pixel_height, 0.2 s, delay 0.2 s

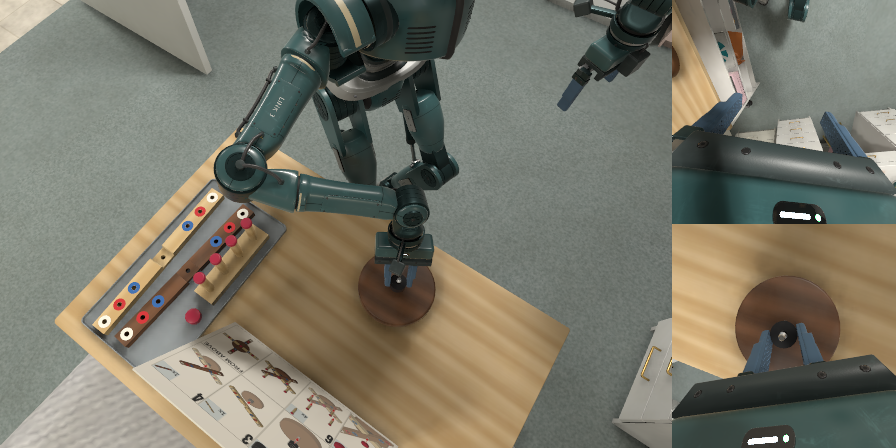R 117 900 267, -2 92 -38, -100 1 6, 35. L 459 654 562, 0 100 0, 83 0 56, 110. Base. Camera 965, -2 91 40, 100 2 0

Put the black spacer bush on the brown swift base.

R396280053500500500491 L587087312 B500500500
